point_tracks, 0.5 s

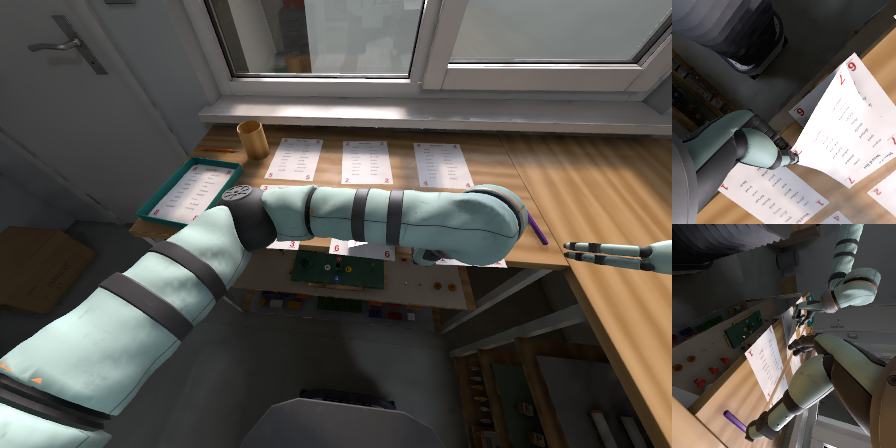R 428 48 349, 9 3 100, -99 -6 9, 81, tips 13 -19 99, 17 98 99, 3 98 100. L 158 18 449, 7 -40 91, 0 -92 -40, 0, tips 13 -33 105, 14 -41 105, 5 -37 58. Base. Head 6 36. Camera 451, -3 -60 -80
0: (741.7, 266.4, 0.230)
1: (645.8, 256.2, 0.345)
2: (574.3, 251.4, 0.354)
3: (0.013, -0.019, 0.099)
4: (0.017, 0.098, 0.099)
5: (0.003, 0.098, 0.100)
10: (433.1, 266.8, 0.340)
11: (414.3, 227.7, 0.445)
12: (412.9, 236.6, 0.453)
13: (0.013, -0.033, 0.105)
14: (0.014, -0.041, 0.105)
15: (0.005, -0.037, 0.058)
base: (0.000, 0.000, 0.000)
head: (0.107, 0.628)

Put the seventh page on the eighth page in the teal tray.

0: (741.5, 266.4, 0.230)
1: (645.6, 256.2, 0.345)
2: (574.2, 251.4, 0.354)
3: (0.013, -0.018, 0.099)
10: (455.9, 204.8, 0.274)
11: (427.5, 176.1, 0.380)
12: (425.5, 187.7, 0.388)
13: (0.013, -0.043, 0.103)
14: (0.015, -0.036, 0.103)
